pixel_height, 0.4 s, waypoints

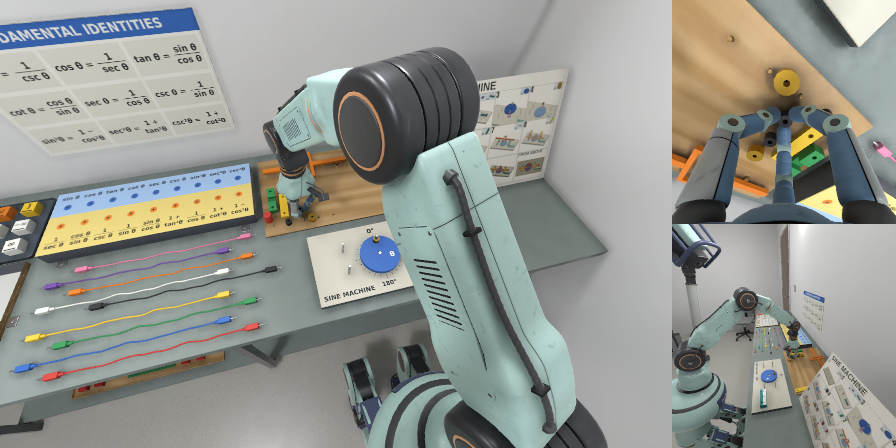R -100 613 455, 0 100 1, -92 0 -39, 13, tips 0 -13 146, 13 8 146, -14 8 146. Base. Camera 635, 0 84 55, 100 0 0

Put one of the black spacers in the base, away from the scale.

R308207062500500500487t500504498i495497497m502499498 B500500500
